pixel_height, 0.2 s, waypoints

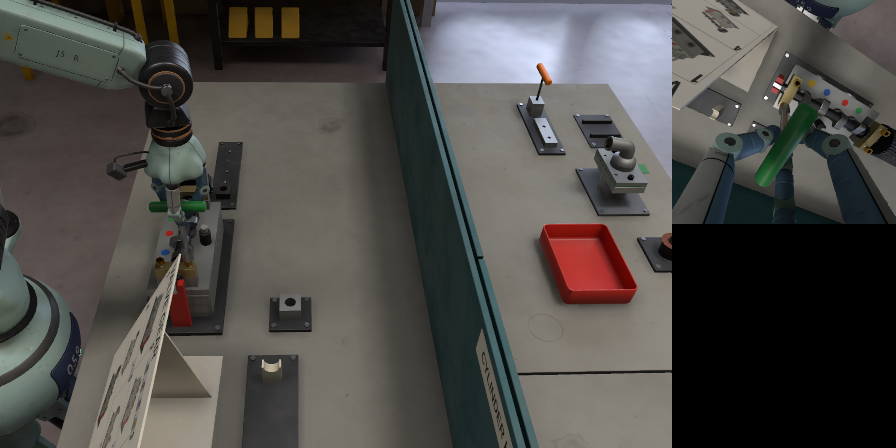R -232 719 794, -3 100 -3, -1 3 100, 4, tips 0 -12 146, 9 6 146, -6 4 146. Base. Camera 977, 2 68 73, 100 -3 0

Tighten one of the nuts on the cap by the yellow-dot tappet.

R180211260500442501496t501514492i491487493m504496498 B500500500
